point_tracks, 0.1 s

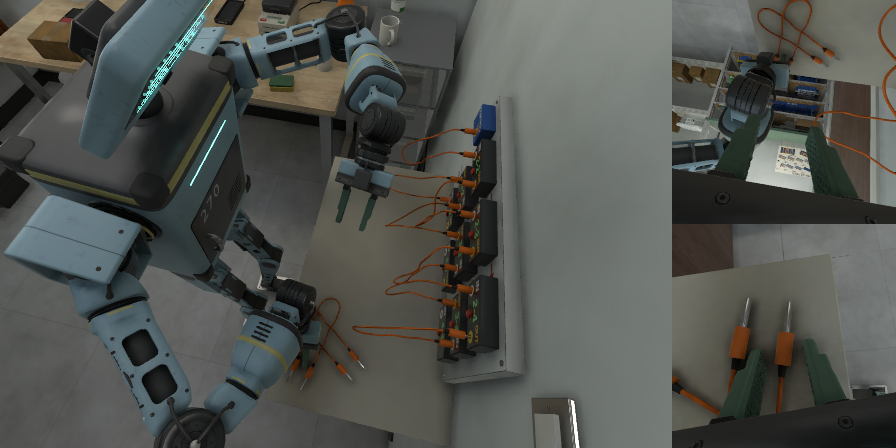R -100 344 814, -6 87 48, -99 -10 5, 34. L 33 -7 695, -29 92 25, 92 34 -18, 42. Base. Camera 896, 0 -47 -88
0: (295.4, 325.0, 0.756)
1: (305.9, 360.4, 0.813)
2: (284.6, 357.9, 0.815)
10: (367.7, 166.0, 0.665)
11: (363.9, 224.7, 0.689)
12: (336.9, 215.1, 0.701)
base: (0.000, 0.000, 0.000)

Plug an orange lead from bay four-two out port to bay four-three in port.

0: (295.3, 325.1, 0.756)
1: (299.2, 359.7, 0.814)
2: (291.2, 358.7, 0.815)
10: (367.8, 166.1, 0.665)
11: (364.0, 224.9, 0.690)
12: (337.0, 215.2, 0.701)
